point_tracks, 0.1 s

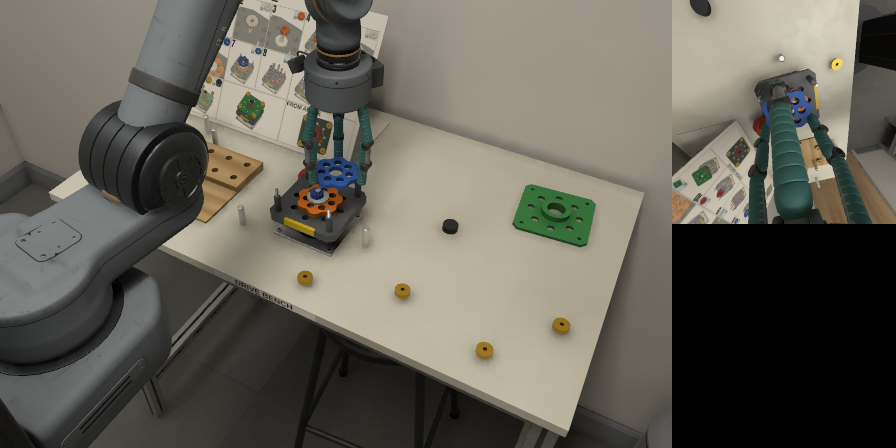R 3 -93 1035, 0 73 68, -2 68 -73, 75. Base. Camera 781, 0 -73 -69
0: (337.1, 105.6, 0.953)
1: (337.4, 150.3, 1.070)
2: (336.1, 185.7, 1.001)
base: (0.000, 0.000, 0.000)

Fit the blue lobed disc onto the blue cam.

0: (319.2, 116.2, 0.974)
1: (323.9, 160.1, 1.089)
2: (316.6, 192.8, 1.024)
